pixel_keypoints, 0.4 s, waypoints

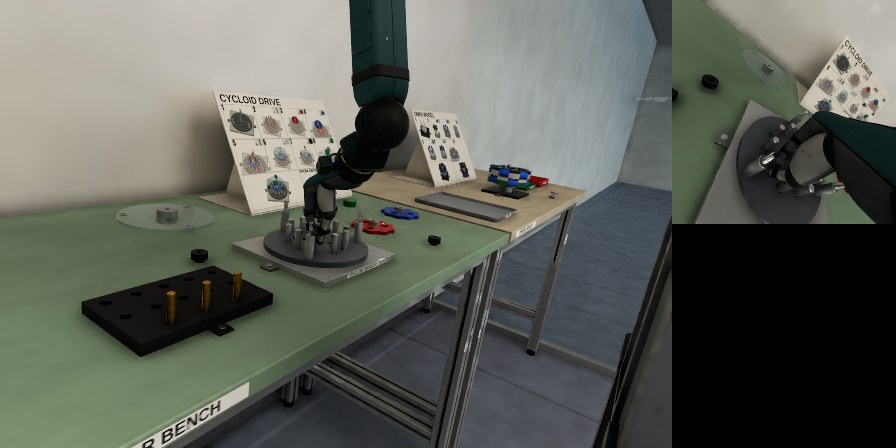R -34 17 804, -13 94 30, -53 -32 78, 2, tips 15 34 124, 16 56 126, 7 44 63. Base. Camera 297, 12 -95 -27

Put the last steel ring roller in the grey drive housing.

R489400495485505492476498498t501495500i500505500m500500500
